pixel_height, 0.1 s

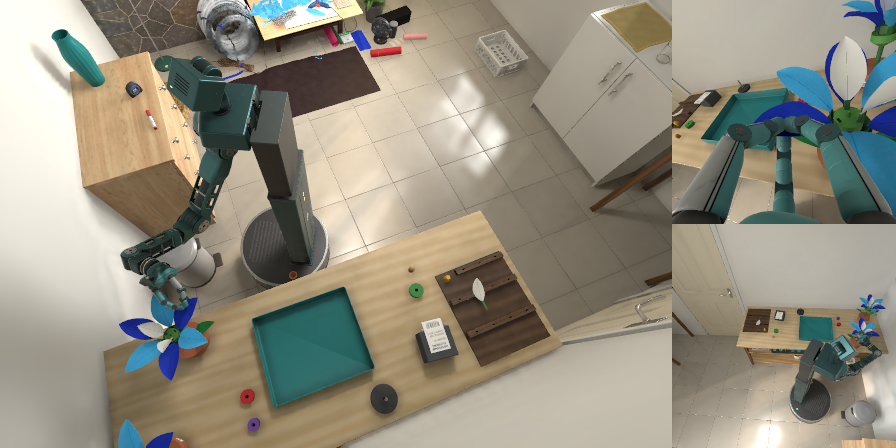R -519 1192 237, 61 34 -72, -66 72 -22, 1, tips 0 -7 152, 7 4 152, -11 6 151. Base. Camera 1478, -1 92 40, 100 1 0

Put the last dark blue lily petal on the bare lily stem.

R182303286500500500502t500499500i501501500m499501500
